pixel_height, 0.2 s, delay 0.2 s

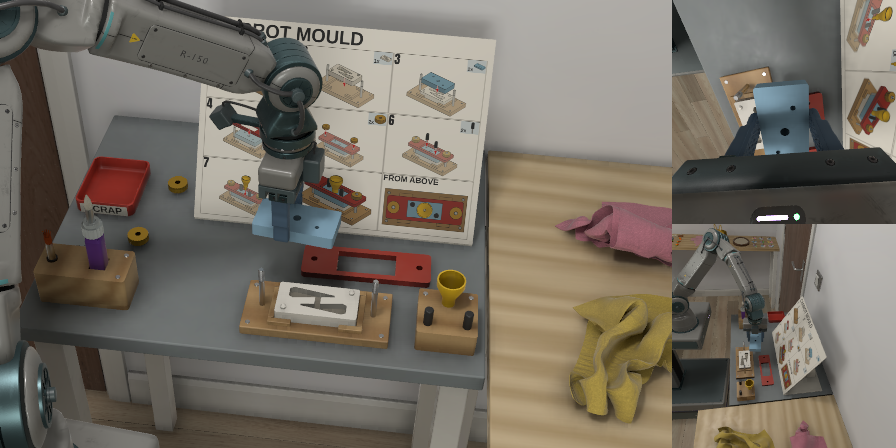R -37 859 962, 0 100 0, 23 0 97, 56. Base. Camera 982, 2 67 74, 100 -3 0

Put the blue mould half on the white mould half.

R309267085500489499490 B500500500
